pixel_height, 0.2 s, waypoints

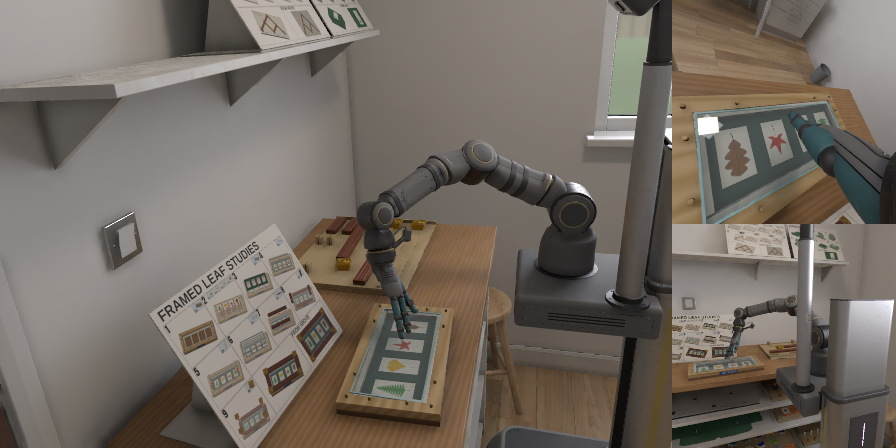R 76 625 1072, -9 94 33, 24 34 -91, 25, tips 47 88 62, 22 121 81, 4 129 85. Base. Camera 702, -3 36 93, 100 7 0

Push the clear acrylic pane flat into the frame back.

R388316056500500500499t500500500i500501499m500500501 B500501500
